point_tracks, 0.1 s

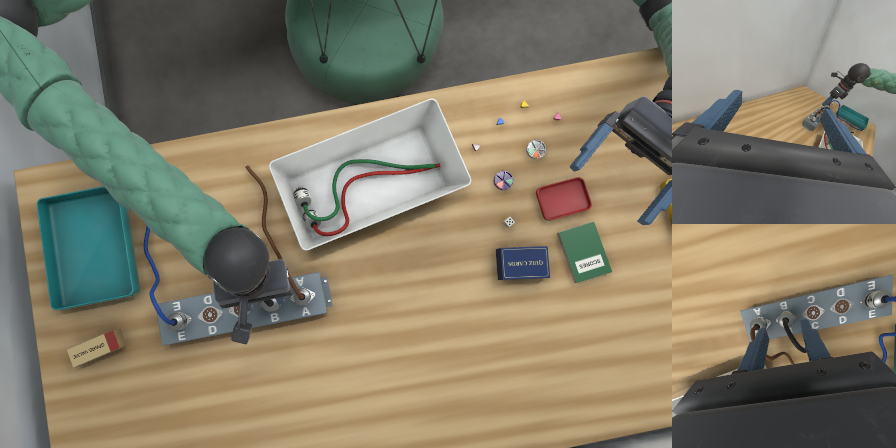R -124 131 941, 5 39 92, -98 19 -3, 45. L 389 -48 772, -63 77 -2, -77 -63 4, 110. Camera 1105, 0 -11 -99
0: (248.6, 278.4, 0.830)
1: (281.3, 295.8, 0.941)
2: (243.6, 303.2, 0.940)
10: (666.3, 122.2, 0.774)
11: (576.2, 159.3, 0.774)
12: (650.0, 217.7, 0.769)

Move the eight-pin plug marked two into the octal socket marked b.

0: (241.1, 257.0, 0.798)
1: (276.8, 282.9, 0.905)
2: (237.6, 290.6, 0.904)
10: (666.1, 122.5, 0.774)
11: (576.0, 159.5, 0.775)
12: (649.8, 217.9, 0.769)
